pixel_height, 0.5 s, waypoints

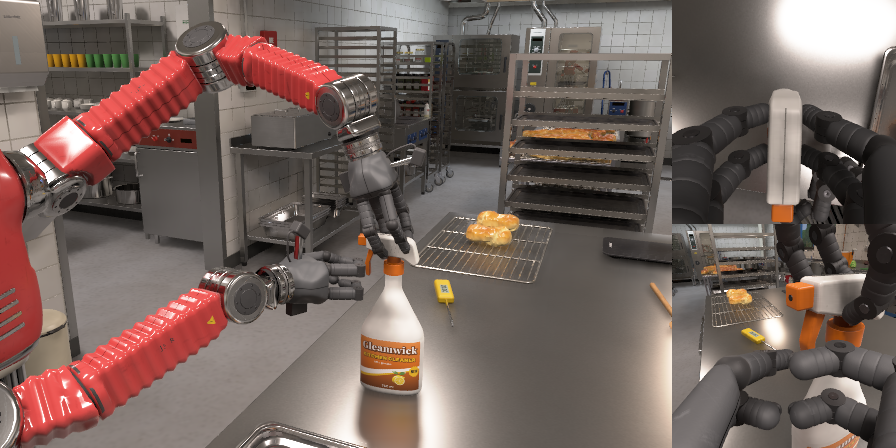R 28 334 903, 72 9 69, 69 0 -72, 0, tips 0 2 146, 18 11 108, -18 11 108, -18 -11 108. L 94 290 887, 33 94 -9, -27 0 -96, 18, tips 18 17 146, 18 -16 146, -18 -16 146, -18 17 146. Camera 545, 0 28 96, 100 0 0

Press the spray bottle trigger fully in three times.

R363268211500500500500t500498501i500500500m500500500r500499500 L393246251500501501486t500477489i500532483m500532483r500467483
